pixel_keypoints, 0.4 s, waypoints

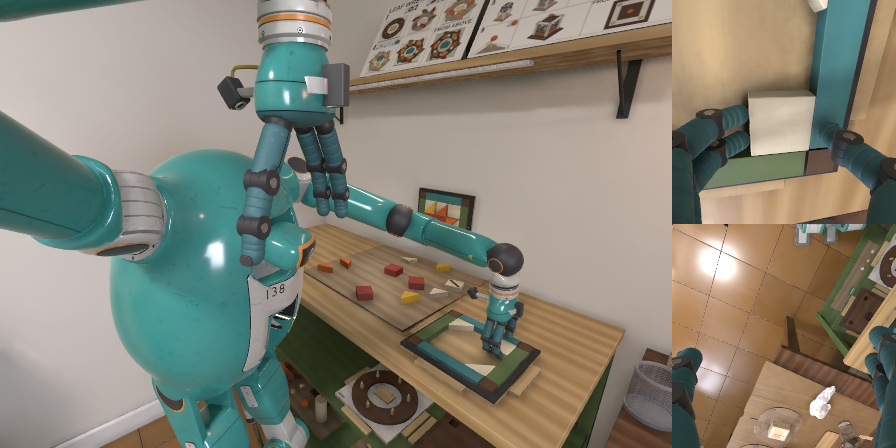R -33 -3 304, 0 96 29, 39 -26 88, 126, tips 0 -75 146, 12 74 147, -12 74 147. L 407 289 780, 18 91 39, 77 -37 52, 54, tips 0 36 145, 12 -35 147, -12 -35 147. Base. Camera 534, 0 -96 -28

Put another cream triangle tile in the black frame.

R460291500 L667595483672645482658668486t500500500i500500500m500501500 B500500500
